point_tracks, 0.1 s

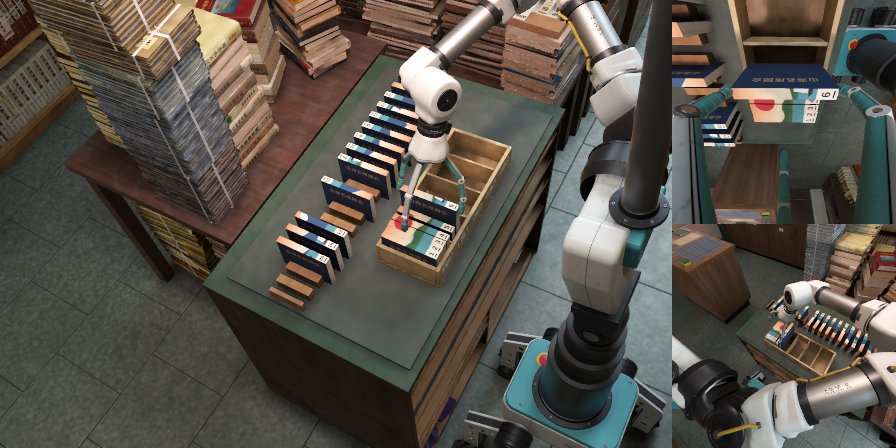R 190 -35 1485, -3 77 64, 47 57 -67, 154, tips 0 -87 200, 76 45 199, -64 37 203. Base. Camera 1397, -15 -56 -81
0: (425.7, 163.1, 1.409)
1: (399.0, 186.5, 1.544)
2: (441.9, 229.7, 1.427)
3: (0.000, -0.087, 0.200)
4: (0.076, 0.045, 0.199)
5: (-0.064, 0.037, 0.203)
base: (0.000, 0.000, 0.000)

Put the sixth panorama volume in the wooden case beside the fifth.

0: (426.2, 172.3, 1.434)
1: (401.3, 197.2, 1.563)
2: (439.7, 235.8, 1.455)
3: (0.000, -0.078, 0.202)
4: (0.066, 0.033, 0.202)
5: (-0.065, 0.038, 0.203)
